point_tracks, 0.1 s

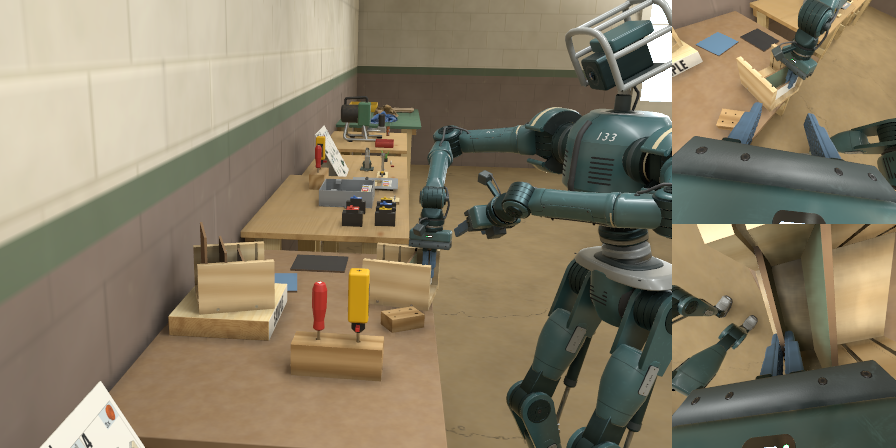R 254 135 1911, -4 99 17, -96 -8 28, 5. L 319 15 1629, -30 31 90, 94 -7 34, 60. Base. Camera 680, 1 -97 -25
0: (430.1, 229.1, 1.891)
1: (432.0, 272.5, 1.908)
2: (423.0, 271.5, 1.915)
10: (497.2, 212.8, 1.521)
11: (485.7, 228.0, 1.643)
12: (456.0, 230.5, 1.616)
base: (0.000, 0.000, 0.000)

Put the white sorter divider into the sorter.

0: (430.0, 231.5, 1.893)
1: (431.0, 274.8, 1.910)
2: (423.8, 274.0, 1.916)
10: (497.3, 212.7, 1.521)
11: (485.8, 227.9, 1.643)
12: (456.1, 230.5, 1.616)
